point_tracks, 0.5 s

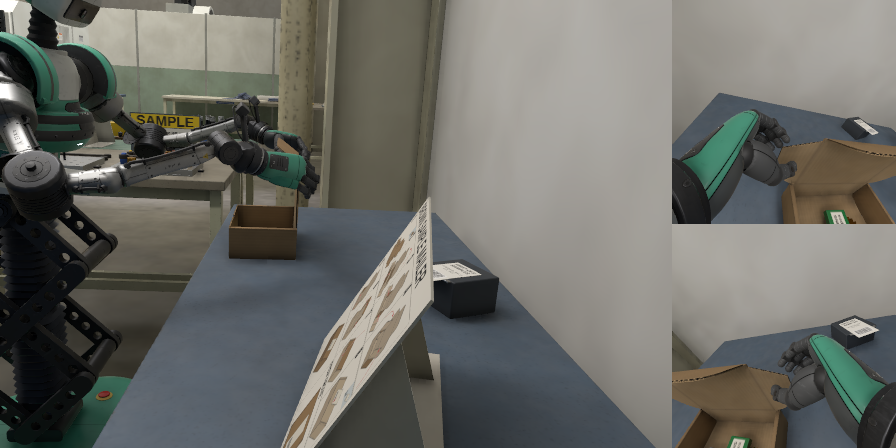R -86 -97 1234, 14 35 92, 99 -3 -14, 30, tips 15 24 124, 21 69 125, 4 69 125, -12 70 121, -27 72 109. L -118 -181 1559, 27 77 -58, -95 13 -28, 30, tips 15 -24 124, 21 -69 126, 4 -69 126, -12 -70 122, -27 -72 109. Base. Camera 1232, 6 -97 -26
0: (284.9, 155.3, 1.123)
1: (286.1, 180.6, 1.237)
2: (307.6, 179.8, 1.230)
3: (0.015, 0.024, 0.124)
4: (0.021, 0.069, 0.125)
5: (0.004, 0.069, 0.125)
6: (-0.012, 0.070, 0.121)
7: (-0.027, 0.072, 0.109)
10: (284.5, 131.5, 1.629)
11: (285.1, 160.4, 1.552)
12: (302.1, 158.8, 1.566)
13: (0.015, -0.024, 0.124)
14: (0.021, -0.069, 0.126)
15: (0.004, -0.069, 0.126)
16: (-0.012, -0.070, 0.122)
17: (-0.027, -0.072, 0.109)
base: (0.000, 0.000, 0.000)

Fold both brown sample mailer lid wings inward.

0: (286.0, 160.3, 1.144)
1: (287.9, 185.1, 1.258)
2: (308.0, 184.2, 1.252)
3: (0.015, 0.026, 0.124)
4: (0.021, 0.066, 0.125)
5: (0.004, 0.066, 0.125)
6: (-0.012, 0.068, 0.121)
7: (-0.027, 0.069, 0.109)
10: (285.2, 136.8, 1.614)
11: (287.0, 166.2, 1.538)
12: (302.7, 164.4, 1.551)
13: (0.015, -0.027, 0.124)
14: (0.021, -0.065, 0.126)
15: (0.004, -0.065, 0.126)
16: (-0.012, -0.066, 0.122)
17: (-0.027, -0.069, 0.109)
